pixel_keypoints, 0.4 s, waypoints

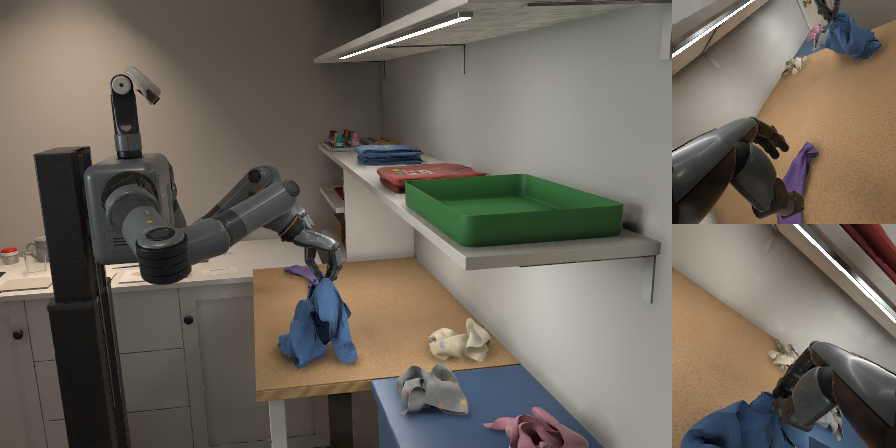R -20 128 1494, 17 96 23, 98 -18 -1, 0, tips 17 31 123, 23 46 123, 6 48 125, -13 48 121. L -138 47 1982, 3 97 23, -86 -9 50, 60, tips 17 -9 123, 27 -85 125, 6 -85 124, -16 -85 121. Base. Camera 1463, -4 -97 -22

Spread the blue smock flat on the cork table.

R467467501479537502484534503t504529488i499484492m500490495r500500500 L455466500446518501468522499t500500500i500500500m500500500r500500500 B500500500
